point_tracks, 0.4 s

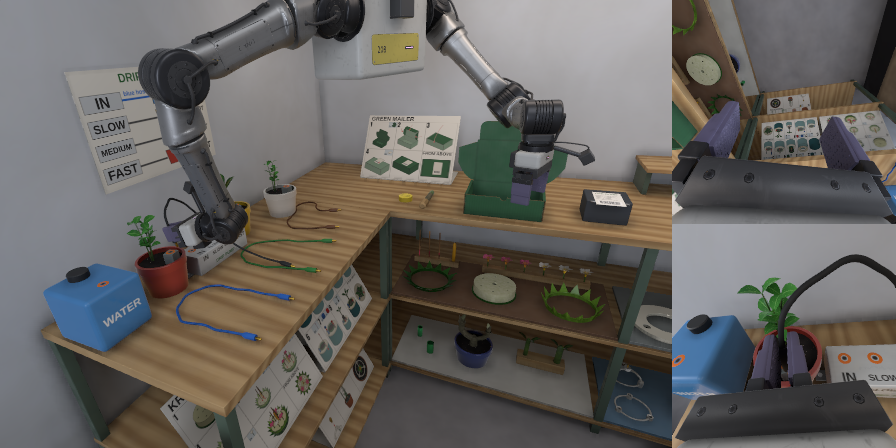R -409 20 944, -92 12 38, 31 -41 86, 12. L 455 -75 890, 6 91 41, -70 34 -63, 94. Camera 551, -6 -91 -41
0: (209.5, 225.4, 0.898)
1: (167.4, 233.8, 0.930)
2: (176.0, 228.4, 0.957)
10: (535.8, 140.6, 0.840)
11: (518.4, 198.6, 0.854)
12: (536.5, 184.8, 0.926)

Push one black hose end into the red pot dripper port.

0: (210.3, 235.6, 0.925)
1: (164.4, 236.3, 0.940)
2: (169.0, 232.8, 0.958)
